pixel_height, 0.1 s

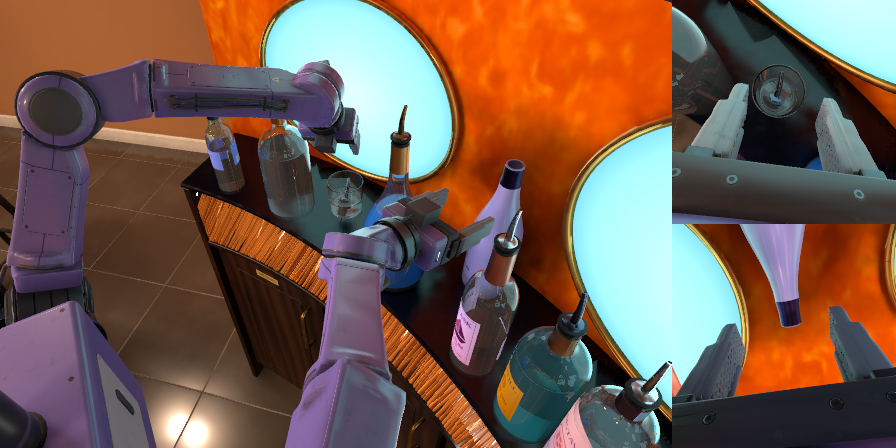R 159 459 486, 77 21 60, -62 0 79, 74. L -23 503 739, 13 82 56, 97 0 -22, 59. Camera 717, -4 70 72, 100 5 0

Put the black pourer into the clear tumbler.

R461211257 L337143217500500501500
